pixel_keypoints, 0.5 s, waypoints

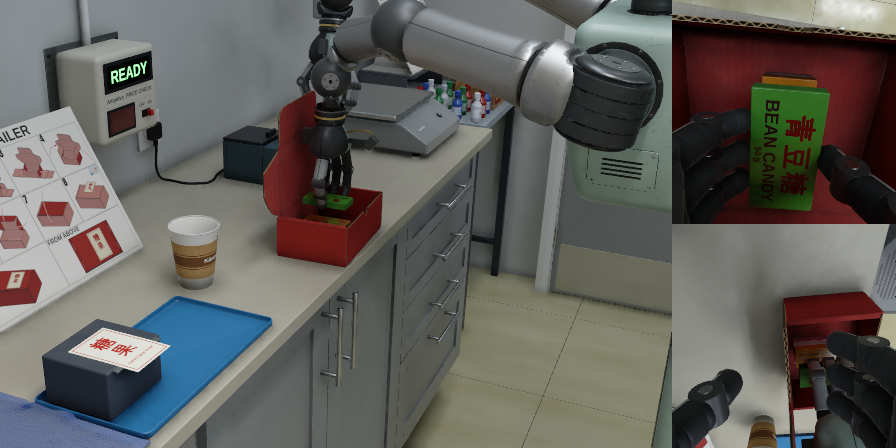R -21 -248 1846, -9 99 13, 94 13 -32, 56, tips 0 -37 145, 23 36 147, 0 36 147, -23 36 147. L -16 -57 1742, -3 93 36, -34 33 -88, 42, tips 0 30 145, 23 -29 147, 0 -29 147, -23 -29 146. Base. Camera 1598, 2 -93 -37

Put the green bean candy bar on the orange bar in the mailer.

R494235500470319501507324500t500500500i500499500m500500500r500500500 L492391507486484510494473503t500490498i500506499m500506499r500506499 B500500500
